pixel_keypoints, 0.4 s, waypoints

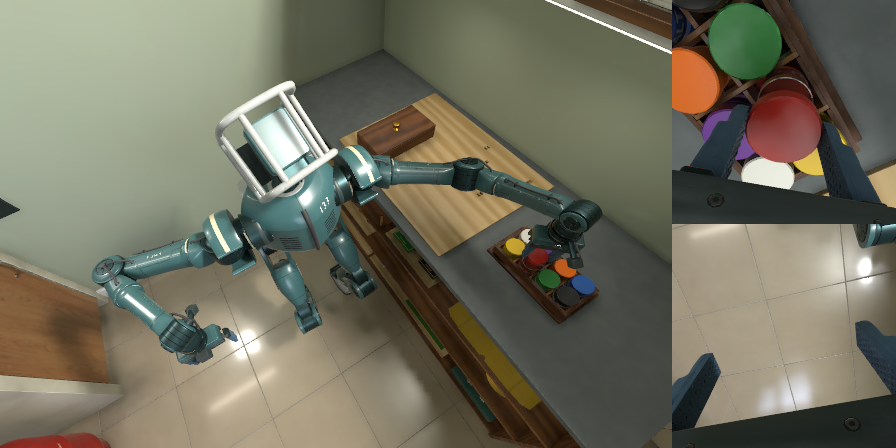R -355 368 889, 8 51 86, 86 -47 20, 110. L 584 90 874, 10 52 85, -96 -17 22, 56. Base. Camera 947, -10 -51 -86

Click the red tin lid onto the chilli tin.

R359674500358703501400667499 L719514508687543503710548506 B499500500
